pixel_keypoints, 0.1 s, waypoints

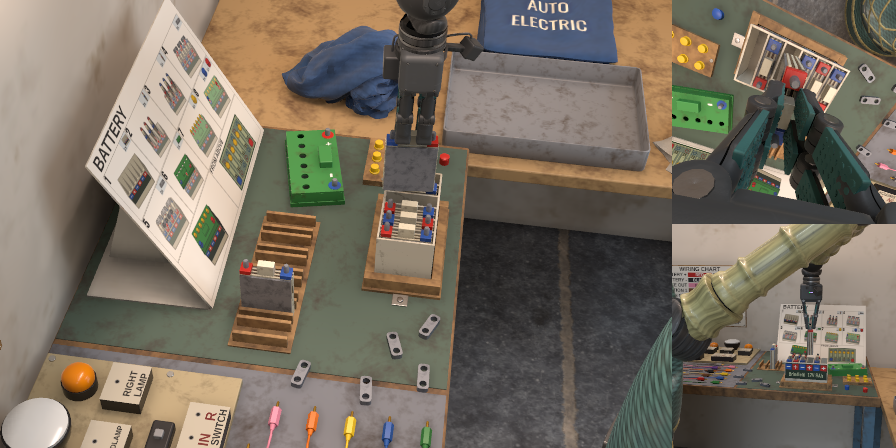R 110 -136 1414, -2 71 70, -3 70 -71, 12. Camera 1133, 2 -71 -70

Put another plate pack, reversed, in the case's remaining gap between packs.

R587264511582360507580373513
